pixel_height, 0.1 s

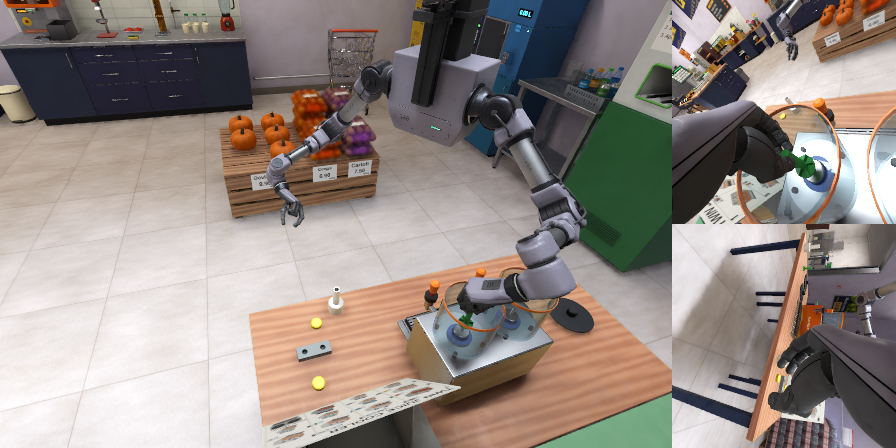R -165 905 1083, -17 64 -75, 98 0 -21, 36, tips 15 21 125, 23 72 125, 5 72 126, -11 40 66, -27 38 59. L 377 714 529, -1 100 0, 86 1 -51, 5, tips 15 -37 124, 21 -58 125, 5 -55 125, -12 -43 56, -28 -40 51. Base. Camera 1038, 2 64 77, 100 -3 0

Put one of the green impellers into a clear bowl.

R289222133500500500499t500500500i500500501r500500500l500500500 L471309318500500500495t502484494i499508497m500509495r500500500l500501501 B500500500
